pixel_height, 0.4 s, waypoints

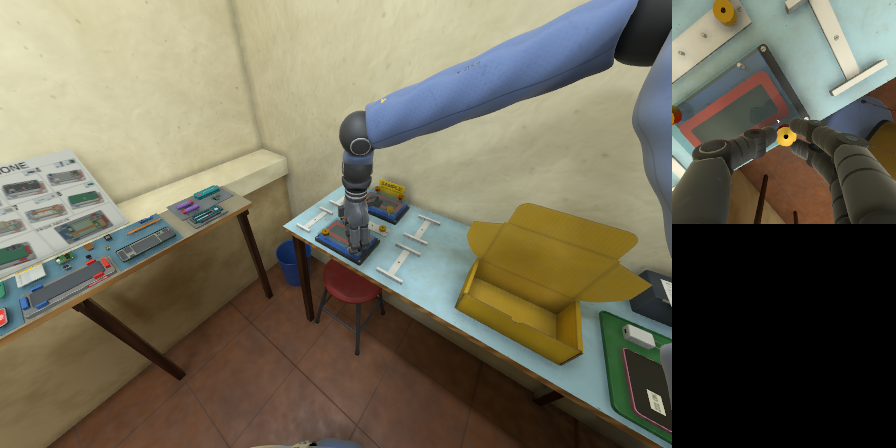R 54 515 515, 1 100 0, 28 0 -96, 16, tips 0 -20 176, 15 16 178, -15 20 177. Base. Camera 582, 0 64 76, 100 0 0

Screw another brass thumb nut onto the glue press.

R352242067500592500485t500505499i500496498m500497499 B500500500
